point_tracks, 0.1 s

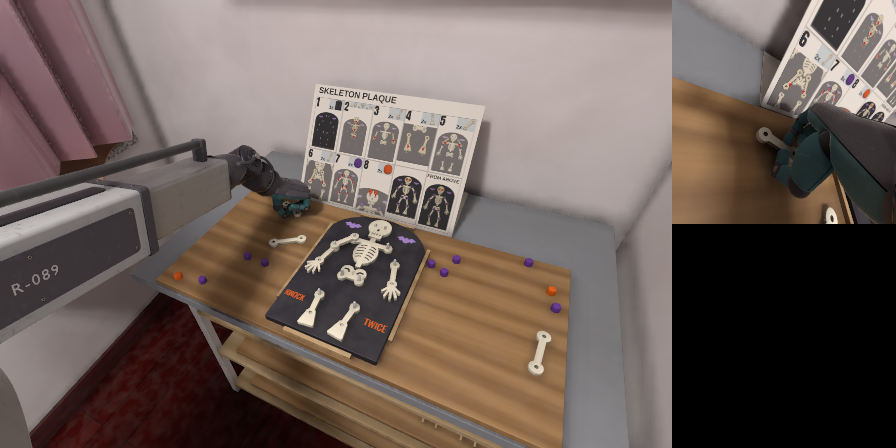R -106 -26 961, 7 76 65, 80 -43 42, 0, tips 18 37 103, 19 59 103, 6 33 79, -8 29 72, -17 30 63. Base. Camera 1382, -6 -75 -66
0: (287.1, 174.0, 0.883)
1: (290.8, 214.6, 0.957)
2: (297.3, 211.4, 0.965)
3: (0.018, 0.037, 0.103)
4: (0.019, 0.059, 0.103)
5: (0.006, 0.033, 0.079)
6: (-0.008, 0.029, 0.072)
7: (-0.017, 0.030, 0.063)
base: (0.000, 0.000, 0.000)

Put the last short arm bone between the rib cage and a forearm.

0: (286.1, 168.8, 0.873)
1: (289.8, 210.4, 0.947)
2: (296.5, 207.1, 0.955)
3: (0.018, 0.039, 0.102)
4: (0.020, 0.056, 0.102)
5: (0.006, 0.032, 0.076)
6: (-0.008, 0.029, 0.069)
7: (-0.016, 0.030, 0.062)
